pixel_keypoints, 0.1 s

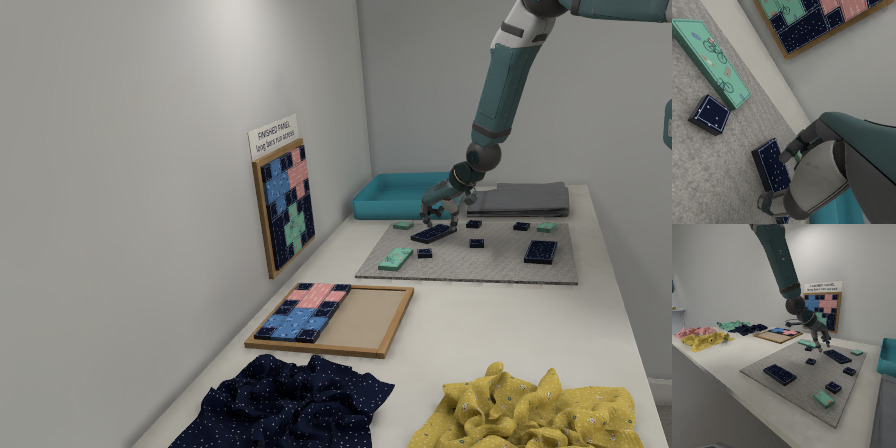R 260 1 1424, 20 77 60, -87 -14 47, 27, tips 15 18 125, 15 76 126, 7 43 74. Base. Camera 518, -10 -95 -30

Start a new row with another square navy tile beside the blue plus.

R610435525627493523606489526t500500500i500499500m500500500 B500500500
